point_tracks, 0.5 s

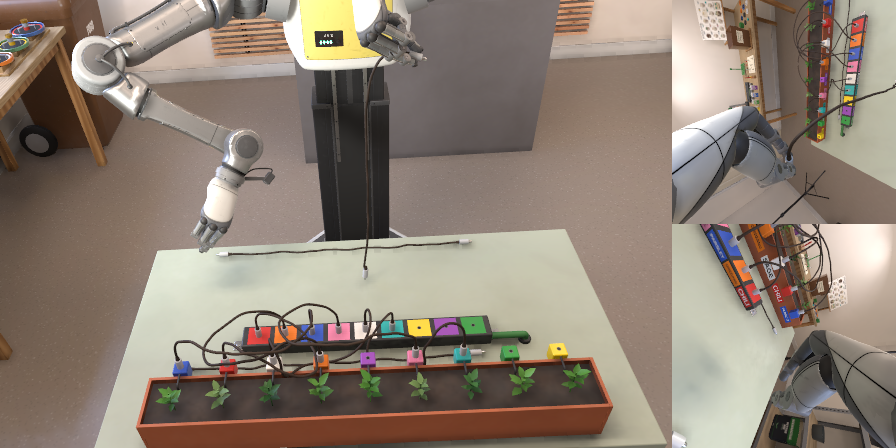R -294 41 1304, -53 65 55, 1 65 -76, 9, tips 16 33 135, 16 68 136, 7 47 80, -11 43 71. L 128 -285 971, 80 46 39, 28 -86 44, 0, tips 16 -38 135, 21 -60 137, 7 -48 67, -11 -47 59. Base. Camera 995, -6 -76 -65
0: (226.8, 205.5, 1.238)
1: (205.1, 236.8, 1.314)
2: (203.0, 245.5, 1.293)
3: (0.016, 0.033, 0.135)
4: (0.016, 0.068, 0.136)
5: (0.007, 0.047, 0.080)
6: (-0.011, 0.043, 0.071)
10: (355.1, 9.5, 0.925)
11: (413.0, 48.1, 0.976)
12: (410.3, 57.0, 0.967)
13: (0.016, -0.038, 0.135)
14: (0.021, -0.060, 0.137)
15: (0.007, -0.048, 0.067)
16: (-0.011, -0.047, 0.059)
base: (0.000, 0.000, 0.000)

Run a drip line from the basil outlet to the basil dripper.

0: (226.8, 205.5, 1.238)
1: (205.1, 236.9, 1.314)
2: (203.0, 245.5, 1.293)
4: (0.017, 0.067, 0.135)
5: (0.007, 0.047, 0.079)
10: (281.4, 6.5, 0.921)
11: (343.1, 46.0, 0.972)
12: (339.7, 54.7, 0.963)
13: (0.020, -0.060, 0.126)
14: (0.021, -0.036, 0.127)
15: (0.007, -0.049, 0.067)
16: (-0.011, -0.047, 0.060)
